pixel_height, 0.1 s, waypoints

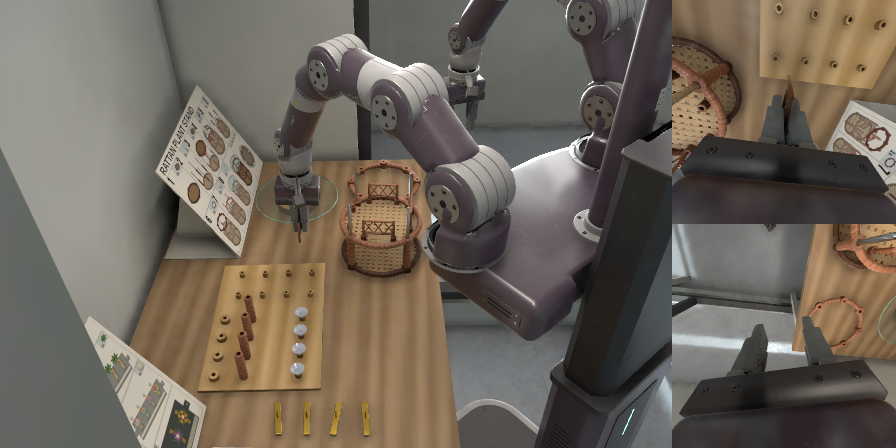R 257 761 1282, 0 100 0, -97 0 -25, 46. L -126 878 1073, -2 100 0, -100 -2 8, 9. Base. Camera 1010, -3 63 77, 100 5 0

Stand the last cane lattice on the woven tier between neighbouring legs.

R458125249500500500500 L342199161500506498491 B500500500
